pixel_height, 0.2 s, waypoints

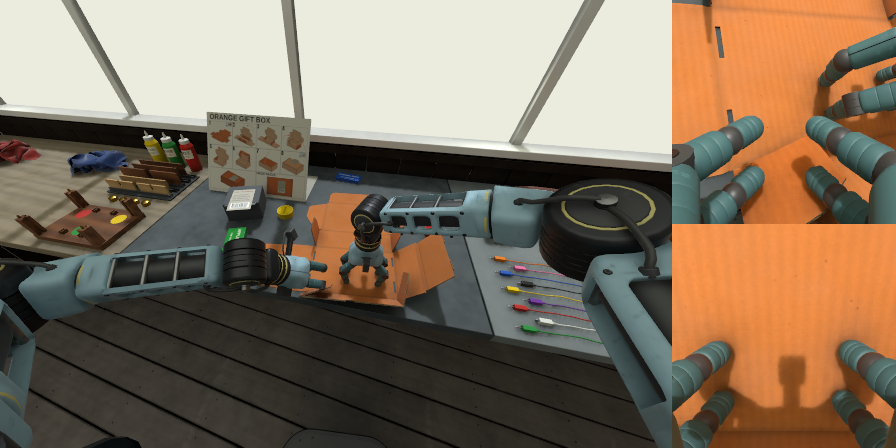R 73 521 352, 0 100 0, 99 0 -10, 66, tips 19 -41 131, 19 42 131, -19 41 131, -19 -42 131. L -55 472 317, 42 80 42, 90 -33 -28, 25, tips 19 21 131, 19 -21 131, -19 -21 131, -19 22 131. Base. Head 6 43. Camera 538, 0 68 73, 100 0 0

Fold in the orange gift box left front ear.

R361278005499500500497t500502500i500498500m500499500r500500501 L303266099500500500499t500499499i500500500m500501501r500499500 B500500500
